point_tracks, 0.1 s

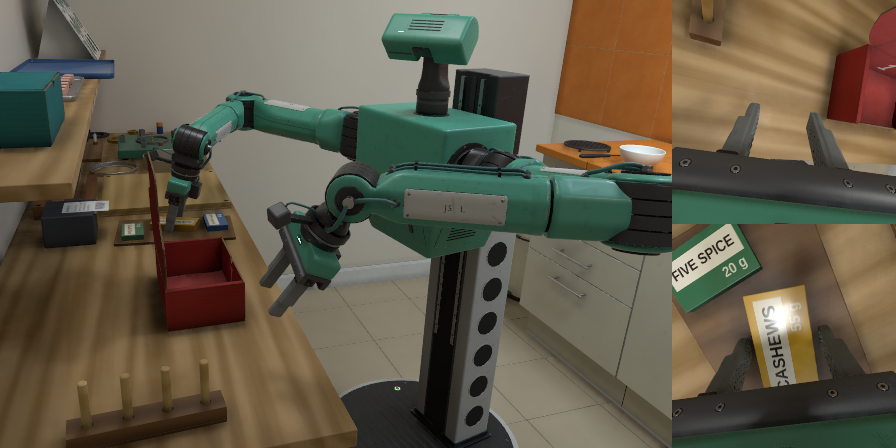R -403 -7 1471, -29 90 33, 1 -34 94, 70. L -94 105 888, -57 72 40, -31 -64 70, 49. Base. Camera 538, 4 -94 -34
0: (182.9, 175.7, 1.431)
1: (167.9, 226.5, 1.429)
2: (177.6, 214.5, 1.513)
10: (317.3, 236.5, 0.840)
11: (267.1, 276.9, 0.912)
12: (278.1, 310.3, 0.863)
base: (0.000, 0.000, 0.000)

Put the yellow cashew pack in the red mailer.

0: (182.8, 175.6, 1.432)
1: (168.0, 226.2, 1.430)
2: (177.4, 214.6, 1.512)
